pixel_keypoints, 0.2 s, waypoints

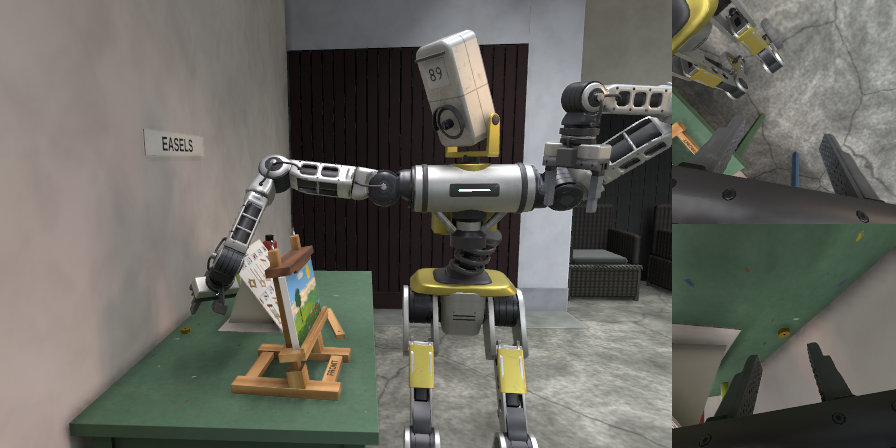R -353 224 1191, -46 64 62, -79 2 -61, 48. L 480 -43 913, -1 97 24, 56 20 -80, 78. Base. Camera 1198, -1 -99 -14

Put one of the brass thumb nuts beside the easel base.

R372607563368632562346640561 L738379499755473500708462500 B500500500
